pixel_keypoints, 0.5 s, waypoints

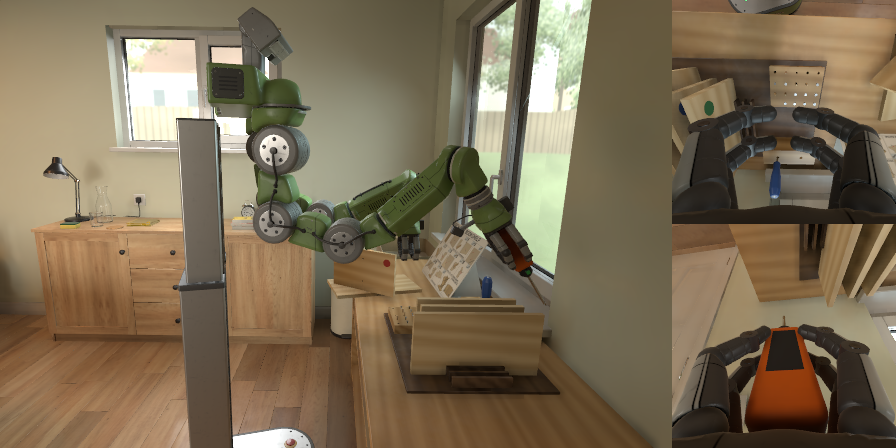R 407 77 878, 56 82 12, 9 -20 97, 28, tips 18 -21 144, 18 23 145, -18 27 146, -18 -24 145. L 239 119 1288, 2 98 20, 0 -20 98, 15, tips 18 16 130, 18 -15 131, -18 -15 130, -18 15 130. Base. Camera 1362, 1 -98 -20

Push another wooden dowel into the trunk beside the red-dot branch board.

R649483500679550508673544492t499535481i504451468m504448469r504549469 L569508506568557509568563502t500499500i500500500m500500500r500500500 B499500500
